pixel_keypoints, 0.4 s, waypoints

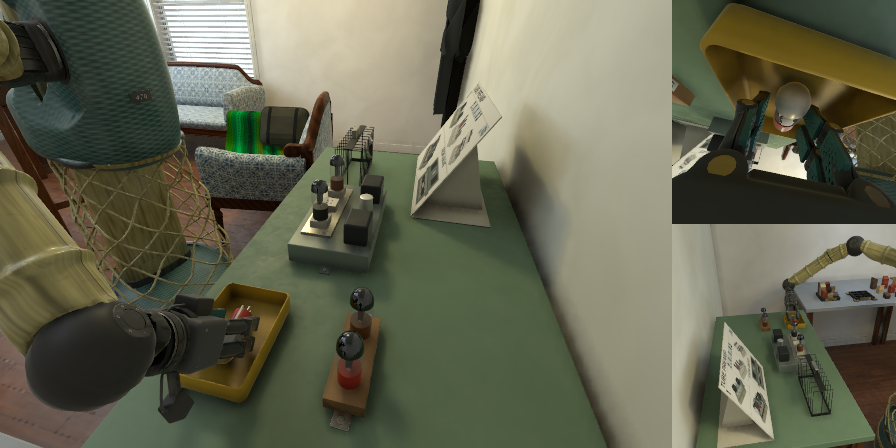R -160 161 492, 18 23 96, -97 -15 22, 46. Camera 440, 0 -84 -54

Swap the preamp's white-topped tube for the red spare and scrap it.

R341609434412627446370628437
